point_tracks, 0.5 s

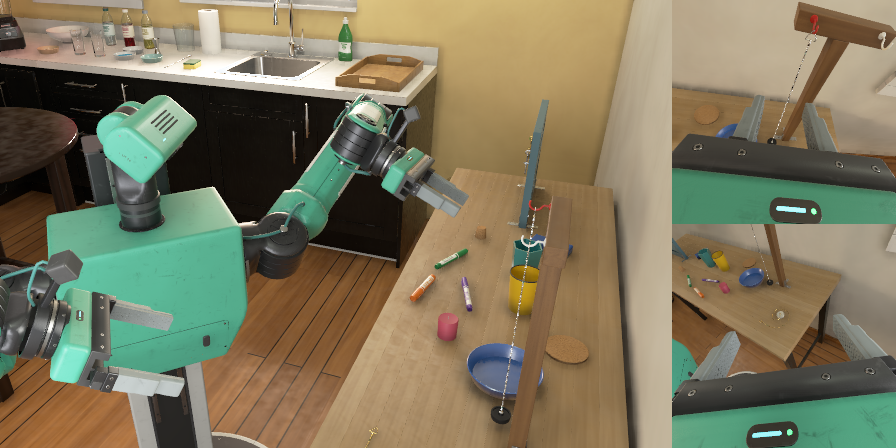R -201 150 710, 82 29 49, 33 46 -83, 110. L 205 -36 1024, 82 54 -17, -43 38 -82, 45. Camera 884, 0 -88 -47
0: (58.5, 329.6, 0.652)
1: (160.1, 317.6, 0.764)
2: (170.5, 387.9, 0.657)
10: (396.2, 164.8, 1.045)
11: (450.0, 208.9, 0.997)
12: (460.0, 195.4, 1.051)

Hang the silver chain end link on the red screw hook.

done
